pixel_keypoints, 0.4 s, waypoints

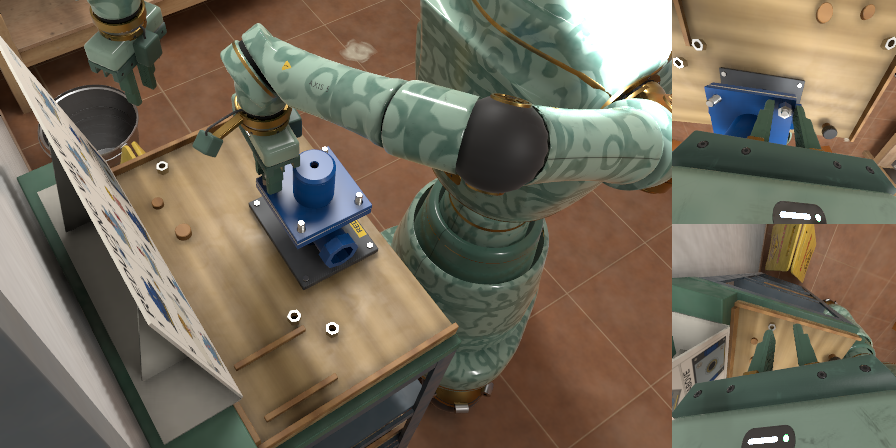R -287 -200 1002, -4 52 85, 45 -75 48, 27. L -94 -68 948, -4 54 84, -45 -76 46, 27. Base. Camera 898, 4 -53 -84

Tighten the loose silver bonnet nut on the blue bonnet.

R287203499 L428340499428419492436433507 B500500500
